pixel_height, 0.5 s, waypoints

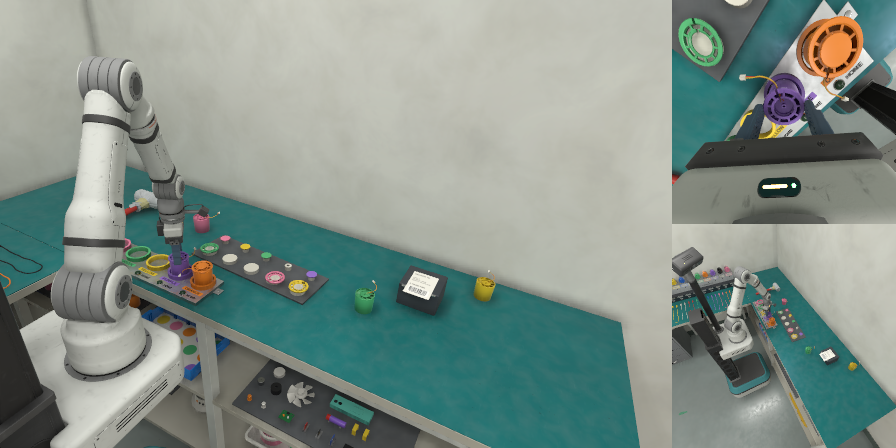R -424 725 1060, 0 100 1, 28 1 -96, 58. Base. Camera 807, 3 48 87, 100 -7 0

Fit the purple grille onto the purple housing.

R177256072500500500490
